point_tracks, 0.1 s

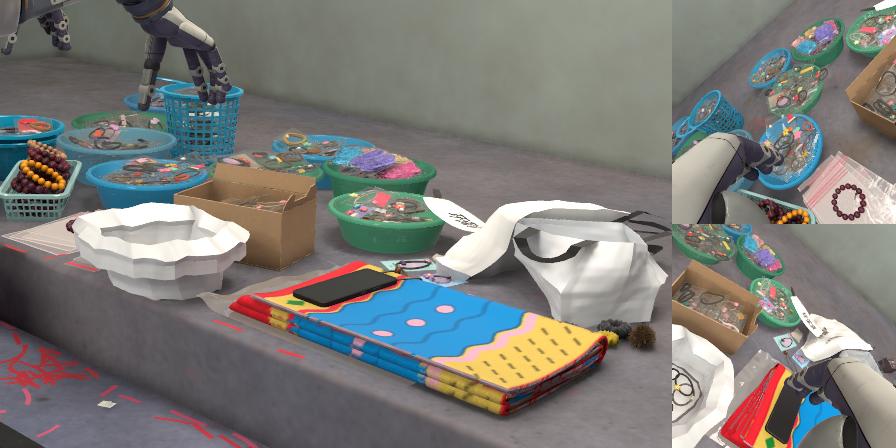R -227 -179 1592, -4 96 28, 66 -18 73, 96, tips 15 -12 123, 21 106 124, 4 106 125, -13 107 122, -28 104 102. L -515 -307 1927, -4 96 28, -66 18 -73, 96, tips 15 12 123, 21 -106 124, 4 -106 125, -13 -107 122, -28 -104 102. Camera 620, 4 -96 -28
0: (175.9, 11.9, 1.558)
1: (143.7, 101.5, 1.549)
2: (205.8, 93.4, 1.634)
3: (0.015, -0.012, 0.123)
4: (0.021, 0.106, 0.124)
5: (0.004, 0.106, 0.125)
6: (-0.013, 0.107, 0.122)
7: (-0.028, 0.104, 0.102)
10: (33.4, -26.7, 1.894)
11: (6.1, 46.7, 1.885)
12: (63.6, 42.4, 1.970)
13: (0.015, 0.012, 0.123)
14: (0.021, -0.106, 0.124)
15: (0.004, -0.106, 0.125)
16: (-0.013, -0.107, 0.122)
17: (-0.028, -0.104, 0.102)

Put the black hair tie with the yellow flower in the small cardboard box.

5: (0.004, 0.104, 0.125)
